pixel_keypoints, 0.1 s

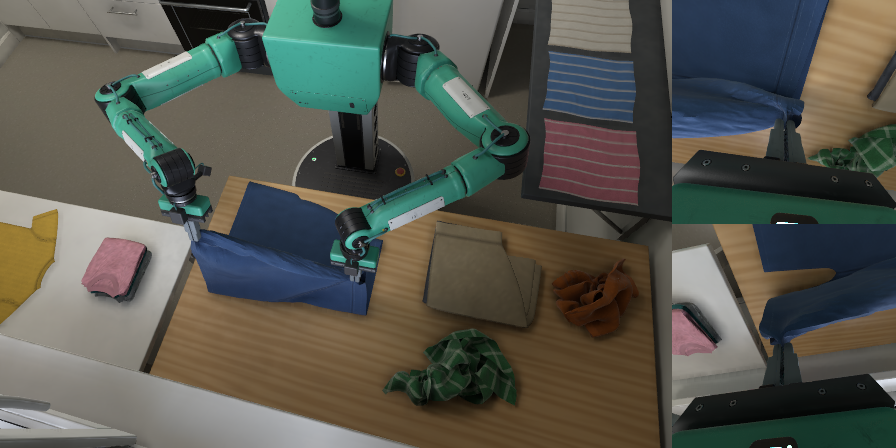R -359 28 1086, 0 74 68, 97 16 -18, 2. L 50 135 1107, 5 60 80, 97 17 -19, 3. Base. Camera 1984, -9 -43 -90

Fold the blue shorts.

R347460500356514499362516501 L518538500521578501515576499 B453500500
